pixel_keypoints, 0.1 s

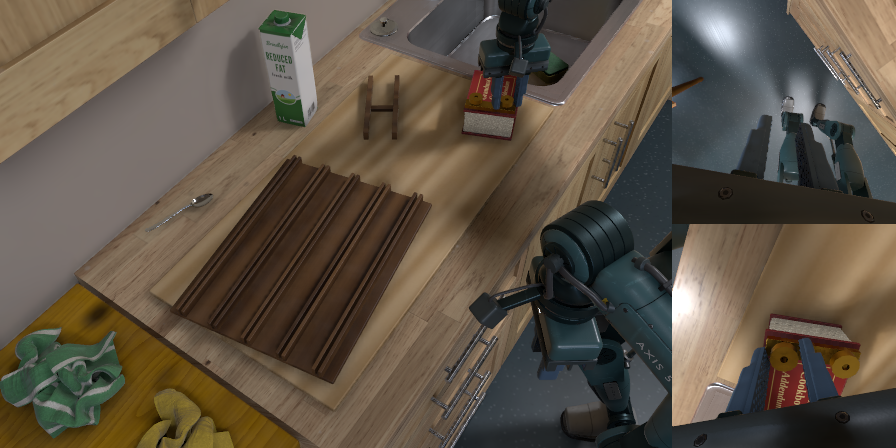R 314 -228 1185, 8 65 76, -99 12 0, 30. L 237 151 732, 7 64 76, 1 -76 64, 24. Base. Camera 878, -8 -64 -76

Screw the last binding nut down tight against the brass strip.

R677230500679305506658321494 L727609500 B500500500
